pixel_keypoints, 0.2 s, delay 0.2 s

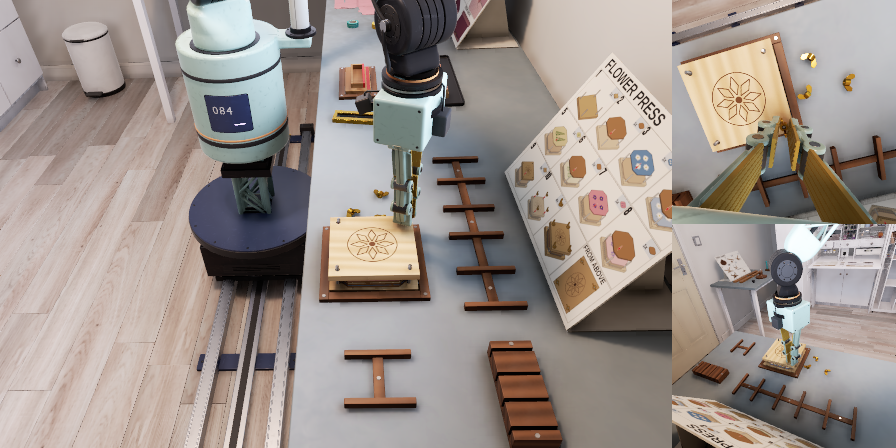R 124 -26 939, 5 76 65, 41 -61 68, 14. Base. Camera 674, -4 -75 -65

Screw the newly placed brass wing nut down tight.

R570392500563482505573471495 B500500500
